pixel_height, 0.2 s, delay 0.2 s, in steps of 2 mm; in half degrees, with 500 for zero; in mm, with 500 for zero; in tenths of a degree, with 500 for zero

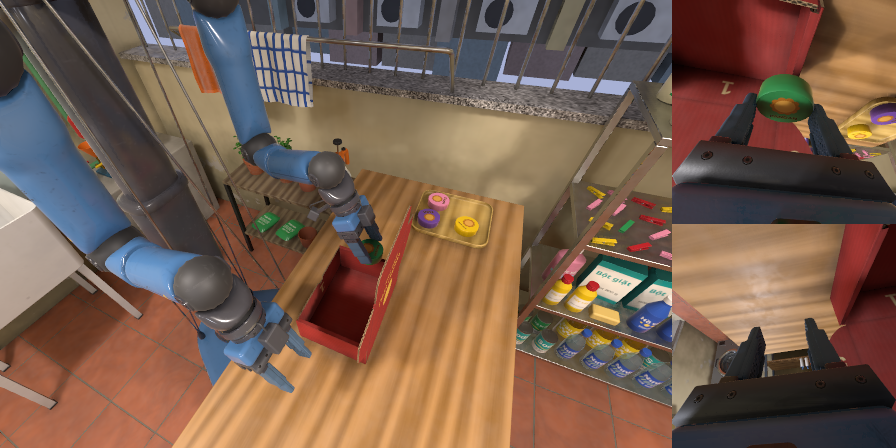R -98 539 189, 45 87 -21, 42 0 91, 50. L 57 557 468, 41 89 -19, 41 0 91, 65. Base. Camera 1574, -3 71 70, 100 5 0

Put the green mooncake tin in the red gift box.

R292366518 L357280509500500500494
